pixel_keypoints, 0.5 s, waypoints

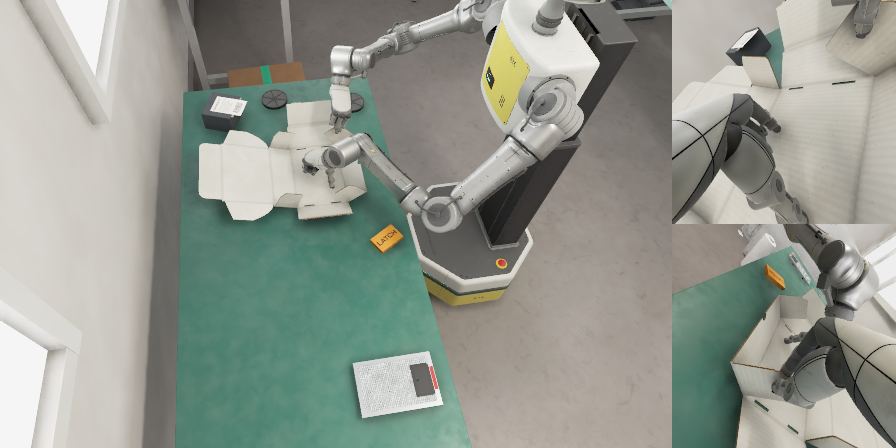R 3 -330 1652, -26 63 73, 14 78 -61, 0, tips 18 45 133, 18 57 135, 7 47 70, -11 45 61. L -61 -169 1633, -3 53 85, 80 52 -30, 76, tips 8 14 131, 15 -110 135, 7 -47 80, -11 -44 71. Base. Camera 1296, 1 -54 -84

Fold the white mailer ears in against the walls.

R493323505489360509489369505t504528487i506472485m500501498r500500500 L481395507491438508472421505t501492502i502512503m500500500r500500500 B500500500
